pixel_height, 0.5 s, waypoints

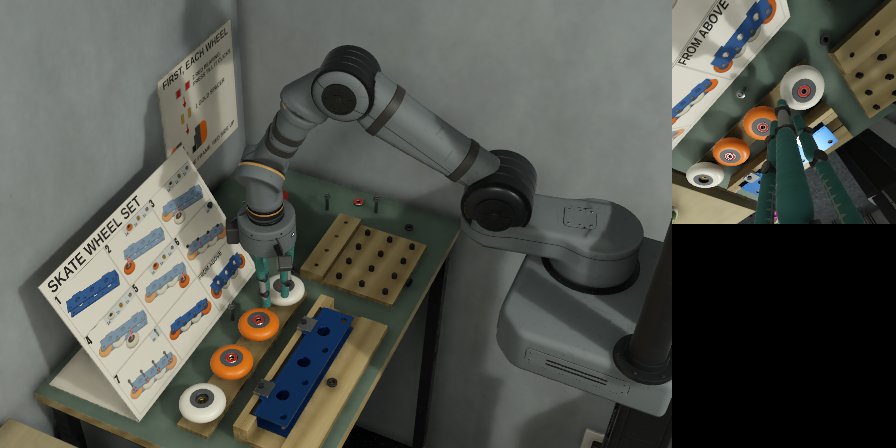R -105 1225 1210, 2 100 4, 42 -4 91, 30. Base. Camera 1304, 1 66 75, 100 -1 0

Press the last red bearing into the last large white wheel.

R317232073502458496500
